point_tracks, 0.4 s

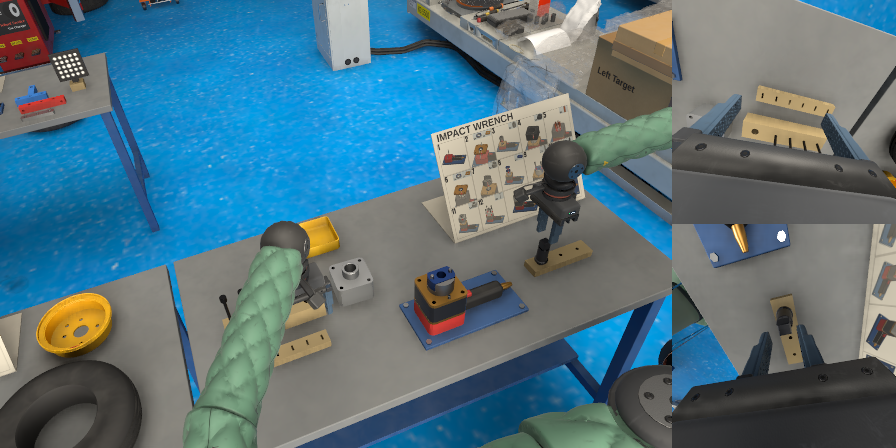R 504 21 1274, 10 74 66, -35 -60 72, 35. L -71 191 1092, 9 74 67, -92 32 -22, 110. Camera 1035, -9 -74 -67
0: (555.5, 192.5, 1.194)
1: (554.0, 238.9, 1.254)
2: (539.3, 224.7, 1.293)
10: (291.6, 277.3, 1.011)
11: (270.1, 328.3, 1.077)
12: (329.7, 305.3, 1.106)

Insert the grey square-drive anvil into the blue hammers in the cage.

0: (553.6, 202.3, 1.213)
1: (551.9, 247.4, 1.274)
2: (537.6, 233.0, 1.313)
10: (291.9, 277.1, 1.011)
11: (270.4, 328.1, 1.077)
12: (330.0, 305.2, 1.106)
